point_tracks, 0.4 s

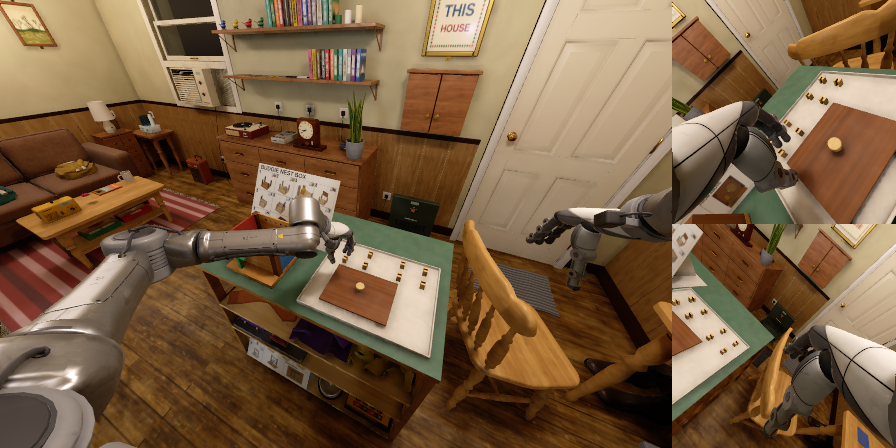R 432 69 449, 0 80 61, 20 -59 78, 104, tips 9 -10 133, 25 112 135, 7 113 135, -11 113 131. L 14 101 722, 0 79 61, -72 42 -55, 43, tips 14 -21 134, 26 -81 135, 7 -81 135, -11 -44 71. Base. Head 11 37. Camera 673, 0 -79 -61
0: (591.9, 207.2, 0.377)
1: (569.4, 282.0, 0.401)
2: (535.0, 237.5, 0.497)
3: (0.009, -0.010, 0.133)
4: (0.025, 0.112, 0.135)
5: (0.007, 0.113, 0.135)
6: (-0.011, 0.113, 0.131)
10: (339.7, 225.1, 0.649)
11: (332.1, 259.4, 0.705)
12: (346.1, 249.6, 0.739)
13: (0.014, -0.021, 0.134)
14: (0.026, -0.081, 0.135)
15: (0.007, -0.081, 0.135)
16: (-0.011, -0.044, 0.071)
base: (0.000, 0.000, 0.000)
head: (0.199, 0.649)

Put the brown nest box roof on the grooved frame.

0: (592.4, 207.4, 0.376)
1: (569.8, 282.2, 0.401)
2: (535.3, 237.6, 0.497)
10: (362.5, 245.9, 0.651)
11: (353.1, 278.5, 0.707)
12: (365.9, 267.8, 0.742)
15: (0.007, -0.080, 0.135)
head: (0.197, 0.651)
